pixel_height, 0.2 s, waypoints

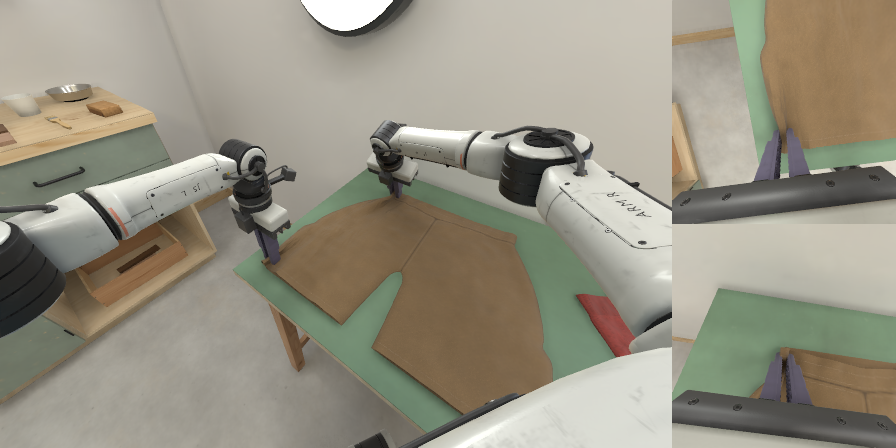R 193 456 640, 30 87 40, 80 0 -60, 8. L -156 460 379, 1 100 1, 80 0 -60, 11. Base. Head -20 43. Camera 475, 0 68 73, 100 0 0

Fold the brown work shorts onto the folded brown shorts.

R396193015499500500499 L273257010499501500495 B500500500
